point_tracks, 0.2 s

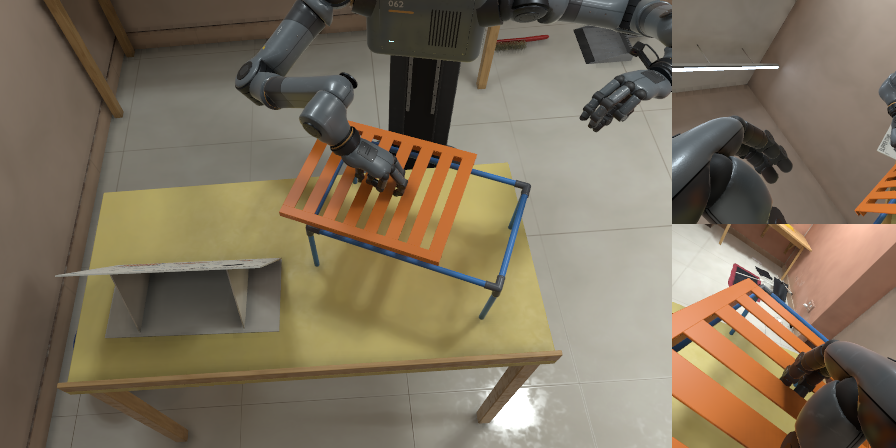R 95 -92 1241, 10 53 84, 92 27 -28, 68, tips 17 6 124, 27 90 125, 6 90 124, -14 43 56. L 488 -194 1062, -59 71 37, 58 6 81, 52, tips 16 -13 123, 27 -81 125, 6 -81 125, -13 -40 67. Base. Camera 2051, -6 -50 -86
0: (375.9, 146.2, 1.139)
1: (359.6, 176.3, 1.253)
2: (397.1, 186.3, 1.228)
3: (0.017, 0.006, 0.124)
4: (0.027, 0.090, 0.125)
5: (0.006, 0.090, 0.124)
6: (-0.014, 0.043, 0.056)
10: (645.3, 67.5, 1.017)
11: (598.2, 123.4, 1.091)
12: (590.4, 115.6, 1.033)
13: (0.016, -0.013, 0.123)
14: (0.027, -0.081, 0.125)
15: (0.006, -0.081, 0.125)
16: (-0.013, -0.040, 0.067)
base: (0.000, 0.000, 0.000)

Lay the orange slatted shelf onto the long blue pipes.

0: (390.7, 151.3, 1.134)
1: (376.4, 182.0, 1.245)
2: (407.9, 190.3, 1.225)
3: (0.020, 0.038, 0.120)
4: (0.027, 0.072, 0.124)
5: (0.006, 0.071, 0.121)
6: (-0.013, 0.043, 0.056)
10: (645.3, 67.2, 1.018)
11: (598.2, 123.1, 1.091)
12: (590.3, 115.3, 1.033)
16: (-0.013, -0.040, 0.066)
